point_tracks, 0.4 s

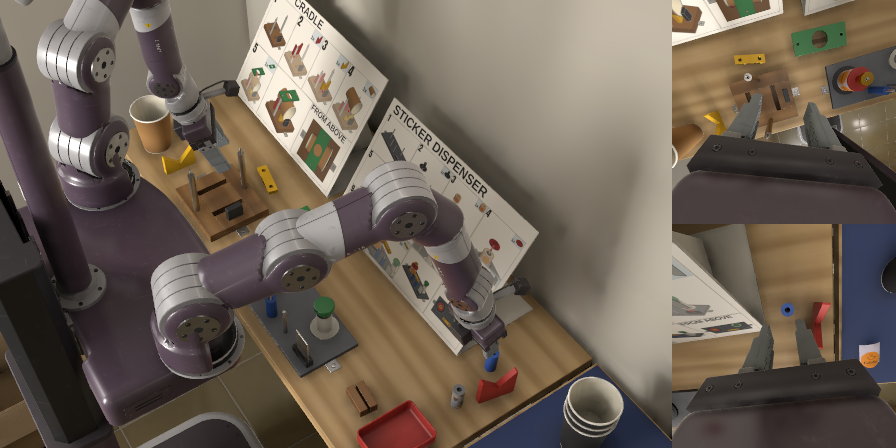R 261 210 1657, 23 50 84, 57 63 -53, 33. L -226 -139 1833, 35 57 75, 13 76 -64, 60. Base. Camera 1504, -1 -65 -76
0: (474.9, 312.7, 1.557)
1: (471.9, 330.4, 1.671)
2: (491.5, 351.0, 1.643)
10: (192.2, 112.6, 1.743)
11: (221.4, 167.1, 1.807)
12: (219.4, 138.2, 1.858)
base: (0.000, 0.000, 0.000)

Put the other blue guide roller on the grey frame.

0: (479.9, 315.5, 1.566)
1: (477.7, 332.9, 1.681)
2: (496.6, 353.9, 1.652)
10: (192.3, 112.5, 1.744)
11: (221.5, 167.1, 1.808)
12: (219.5, 138.2, 1.859)
